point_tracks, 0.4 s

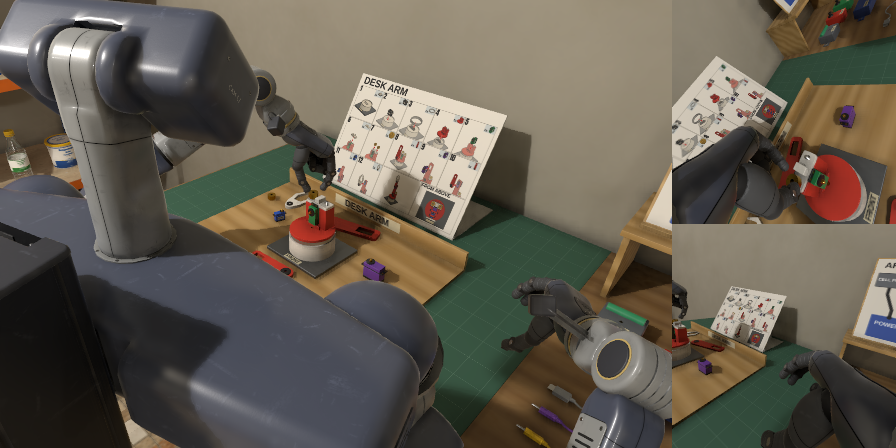R 264 139 730, -37 39 84, 45 -72 53, 68, tips 15 5 124, 24 89 125, 6 88 125, -10 40 66, -22 39 59. L -45 -80 1037, -5 83 55, -98 7 -20, 8, tips 19 -32 123, 15 -65 125, 6 -43 64, -10 -41 58, -22 -40 53. Base. Camera 657, 3 -84 -55
0: (581.0, 296.6, 0.629)
1: (508.2, 344.1, 0.706)
2: (523.5, 294.4, 0.753)
3: (0.015, 0.005, 0.124)
4: (0.024, 0.089, 0.125)
5: (0.006, 0.088, 0.125)
6: (-0.010, 0.040, 0.066)
7: (-0.022, 0.039, 0.059)
10: (315.0, 130.1, 0.971)
11: (306.8, 184.8, 1.034)
12: (320.0, 184.0, 1.039)
13: (0.019, -0.032, 0.123)
14: (0.015, -0.065, 0.125)
15: (0.006, -0.043, 0.064)
16: (-0.010, -0.041, 0.058)
17: (-0.022, -0.040, 0.053)
base: (0.000, 0.000, 0.000)

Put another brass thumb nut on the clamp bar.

0: (581.1, 296.7, 0.629)
1: (508.2, 344.1, 0.707)
2: (523.6, 294.4, 0.753)
3: (0.015, 0.006, 0.124)
7: (-0.021, 0.039, 0.059)
10: (315.3, 117.1, 0.957)
11: (305.7, 173.4, 1.019)
12: (321.3, 172.6, 1.026)
13: (0.017, -0.028, 0.124)
14: (0.015, -0.066, 0.126)
15: (0.006, -0.043, 0.070)
16: (-0.010, -0.041, 0.063)
17: (-0.021, -0.039, 0.058)
